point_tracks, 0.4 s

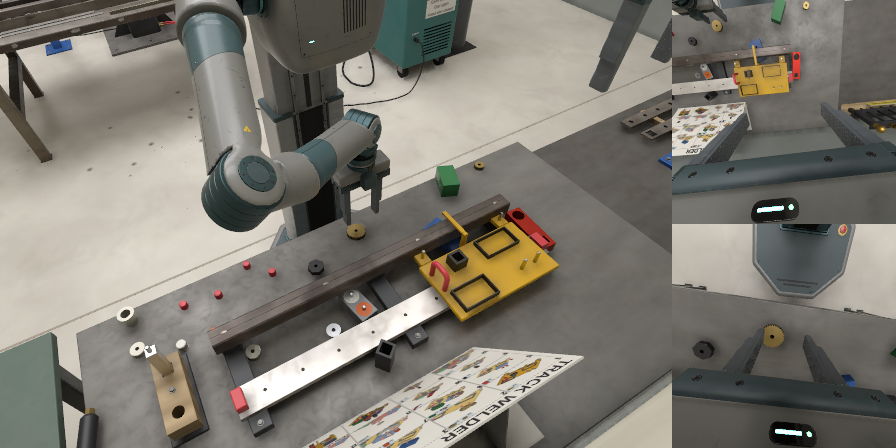R 64 -27 1054, 5 65 76, 88 -38 27, 69. L 428 -227 600, 5 65 76, 86 -41 30, 128. Base. Camera 835, -5 -65 -76
0: (359.9, 177.4, 0.963)
1: (344.7, 219.0, 1.042)
2: (375.3, 205.8, 1.066)
10: (680.6, -27.4, 0.509)
11: (664.5, 50.1, 0.622)
12: (598.0, 80.9, 0.577)
base: (0.000, 0.000, 0.000)

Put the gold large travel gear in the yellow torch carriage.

0: (354.0, 186.1, 0.960)
1: (339.1, 227.2, 1.039)
2: (369.9, 213.7, 1.063)
10: (680.3, -27.4, 0.509)
11: (664.4, 50.0, 0.622)
12: (597.8, 81.0, 0.577)
